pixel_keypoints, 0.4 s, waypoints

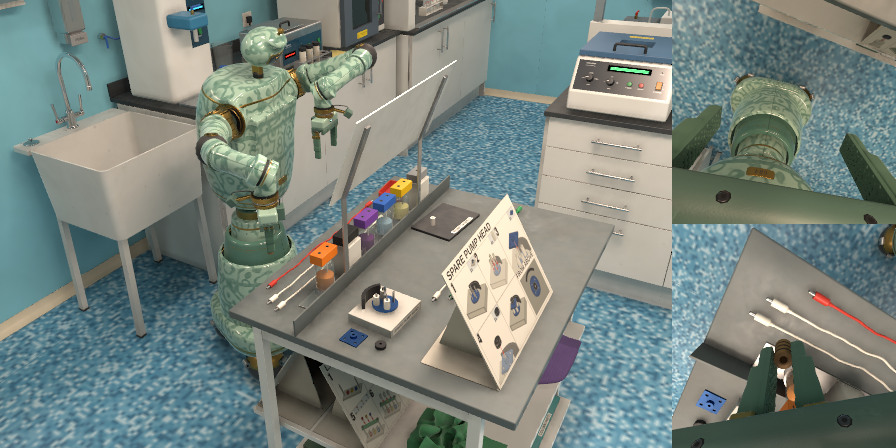R -171 56 1652, 4 87 49, -18 -47 86, 15. L -34 -262 2205, 4 87 50, -44 46 -77, 110. Base. Camera 1030, -4 -87 -49

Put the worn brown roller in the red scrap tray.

R429470500434534502433526498 L488337500 B535626431
